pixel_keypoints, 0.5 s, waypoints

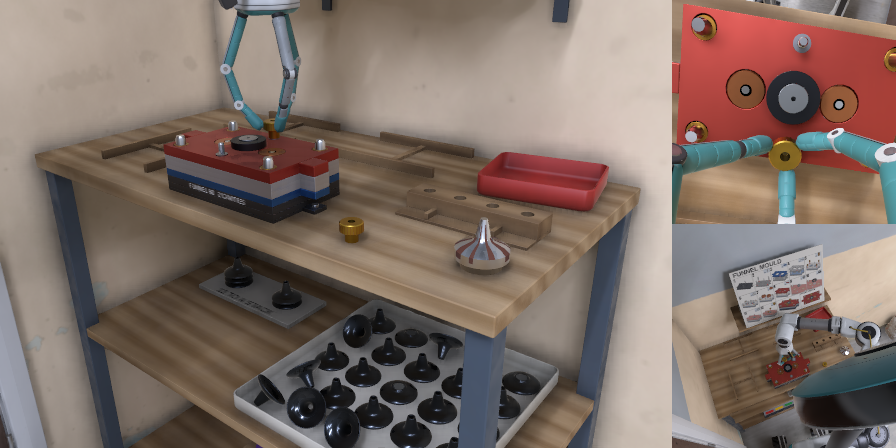R -87 -144 898, 2 92 39, -48 -33 81, 25, tips 0 -18 199, 18 9 199, -15 12 199. Base. Camera 311, -2 -92 -39

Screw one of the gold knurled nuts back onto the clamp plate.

R432204496450343494425332499t500493500i505503500m493502500 B500500500
